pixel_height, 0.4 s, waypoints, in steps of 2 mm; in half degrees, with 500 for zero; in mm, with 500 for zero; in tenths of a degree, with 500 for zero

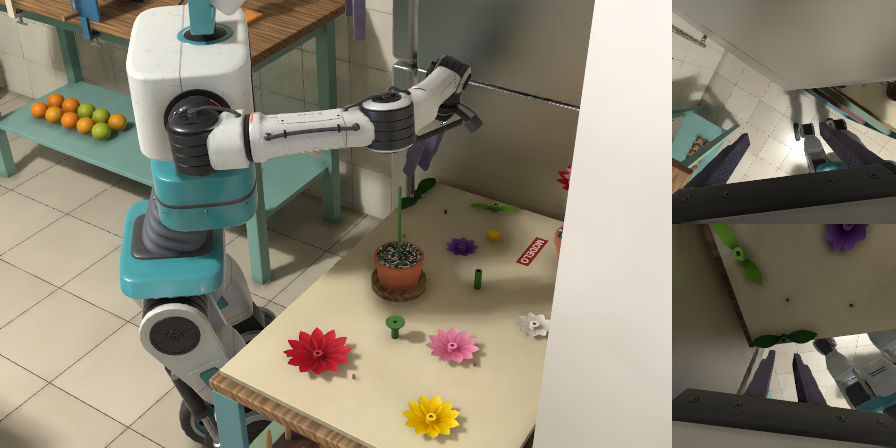R 142 979 1627, -22 94 26, -79 -1 -62, 32. L 19 735 1835, 0 100 0, 12 0 -99, 128. Base. Camera 1890, -2 57 82, 100 3 0

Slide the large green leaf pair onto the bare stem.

R416173445501502499500 L354021578 B500500500
